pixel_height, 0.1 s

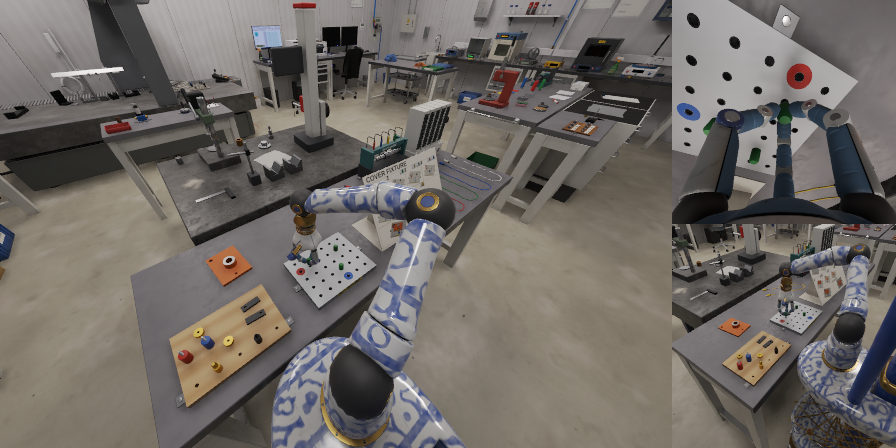R -93 628 492, -1 100 -1, -59 0 81, 12, tips 0 -13 146, 13 7 146, -11 7 146. Base. Camera 685, 0 68 73, 100 0 0

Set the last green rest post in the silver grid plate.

R309259051501501500488t500519489i477486484m523487483 B500500500
